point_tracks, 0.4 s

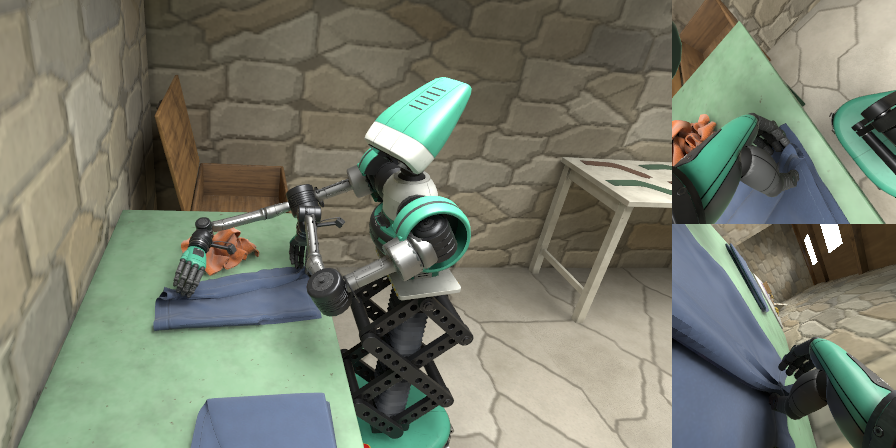R -438 199 1471, -36 92 -17, 37 -3 -93, 36, tips 15 21 125, 21 73 125, 4 73 125, -12 73 122, -28 75 109. L -98 145 1647, -6 99 15, 19 16 -97, 37, tips 15 -21 124, 22 -73 125, 4 -73 125, -12 -73 121, -27 -75 109. Base. Camera 1750, 11 -88 -47
0: (202.5, 253.0, 1.492)
1: (185.2, 290.0, 1.497)
2: (186.9, 291.8, 1.445)
3: (0.015, 0.021, 0.125)
4: (0.021, 0.073, 0.125)
5: (0.004, 0.073, 0.125)
6: (-0.012, 0.073, 0.122)
7: (-0.028, 0.075, 0.109)
10: (307.1, 231.3, 1.629)
11: (306.3, 269.3, 1.619)
12: (304.1, 265.1, 1.675)
13: (0.015, -0.021, 0.124)
14: (0.022, -0.073, 0.125)
15: (0.004, -0.073, 0.125)
16: (-0.012, -0.073, 0.121)
17: (-0.027, -0.075, 0.109)
base: (0.000, 0.000, 0.000)

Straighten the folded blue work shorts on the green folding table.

0: (203.6, 246.1, 1.509)
1: (186.7, 282.8, 1.514)
2: (188.4, 284.3, 1.462)
5: (0.004, 0.073, 0.126)
7: (-0.027, 0.075, 0.110)
10: (306.5, 226.2, 1.642)
11: (305.7, 263.9, 1.633)
12: (303.5, 259.8, 1.688)
13: (0.015, -0.020, 0.124)
15: (0.004, -0.073, 0.126)
16: (-0.013, -0.074, 0.122)
